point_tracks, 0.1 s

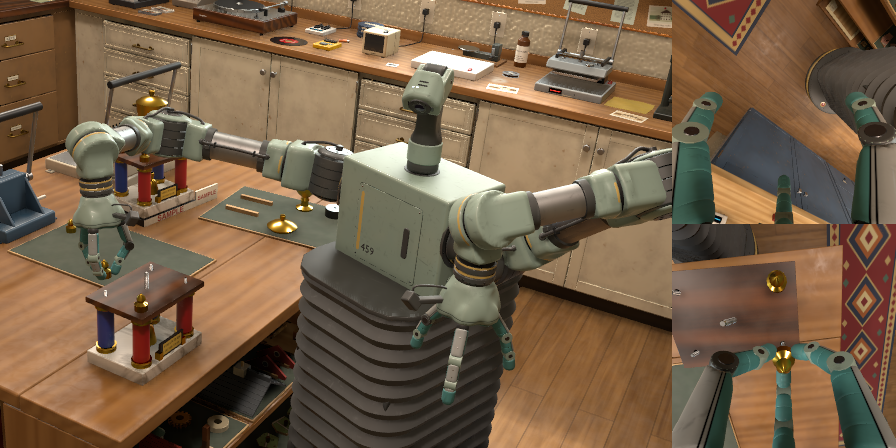R -441 86 1680, 2 96 29, -90 14 -42, 20, tips 0 -18 147, 16 9 146, -16 9 146. L 182 210 1315, -9 91 42, -68 -36 64, 142, tips 0 82 147, 71 -41 147, -71 -41 147. Base. Camera 1019, 9 -91 -41
0: (97.4, 207.8, 1.644)
1: (114.0, 266.5, 1.688)
2: (92.6, 270.0, 1.671)
3: (0.000, -0.018, 0.147)
4: (0.016, 0.009, 0.146)
5: (-0.016, 0.009, 0.146)
10: (469.4, 294.0, 1.265)
11: (416.8, 340.0, 1.366)
12: (500.7, 390.2, 1.263)
13: (0.000, 0.082, 0.147)
14: (0.071, -0.041, 0.147)
15: (-0.071, -0.041, 0.147)
base: (0.000, 0.000, 0.000)

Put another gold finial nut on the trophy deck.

0: (97.3, 210.5, 1.639)
1: (109.8, 270.1, 1.679)
2: (96.6, 272.4, 1.668)
3: (0.000, -0.012, 0.144)
4: (0.008, 0.005, 0.142)
5: (-0.008, 0.004, 0.142)
10: (469.4, 293.8, 1.265)
11: (416.7, 339.7, 1.366)
12: (500.6, 390.0, 1.263)
